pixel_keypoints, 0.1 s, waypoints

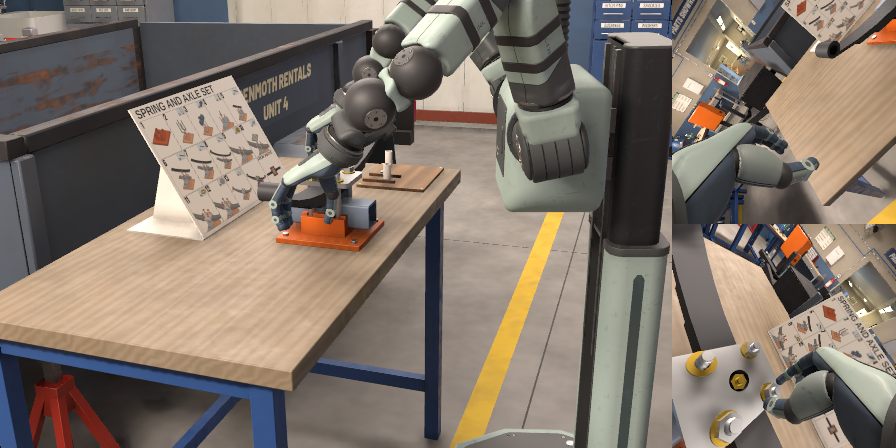R -28 -131 1670, 1 94 33, -100 0 2, 12, tips 11 22 105, 13 55 106, 6 38 53, -8 35 47. L -36 -3 1165, 3 94 34, 94 9 -33, 40, tips 37 -22 103, 17 -75 105, 6 -75 107, -11 -74 102. Base. Camera 1388, -3 -94 -34

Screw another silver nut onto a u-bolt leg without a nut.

R484317502491400508480406491t501497500i500504499m499498509r500498507 L469375499494499499453493500t500500500i500500501m500501500r500499500 B500500500
